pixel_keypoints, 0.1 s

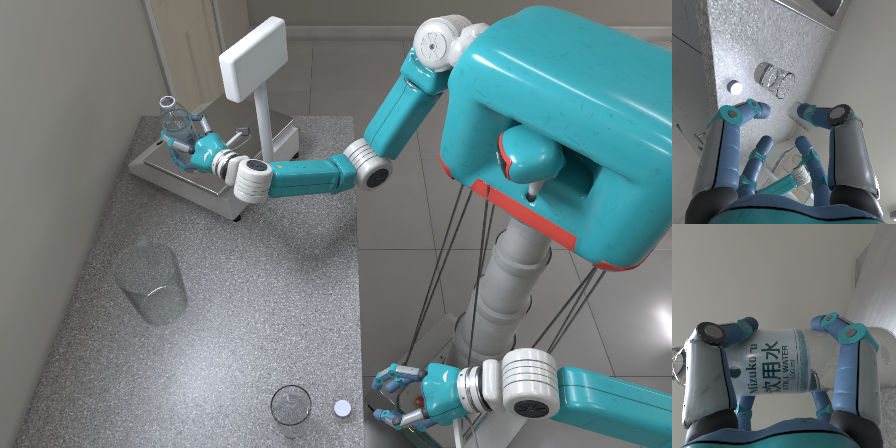R -330 -187 1101, -79 -48 39, -38 87 31, 69, tips 0 -43 122, 44 0 122, 0 39 123, -38 0 123. L 78 265 781, -80 28 52, -39 42 -82, 41, tips 0 28 123, 28 0 123, 0 -27 123, -27 0 123. Camera 1861, 0 -65 -76

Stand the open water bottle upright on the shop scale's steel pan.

R372391520346329531333375525t500525493i464500489m500466487r535500486 L624748500544785497557739502t500500500i501500500m500500499r500500500
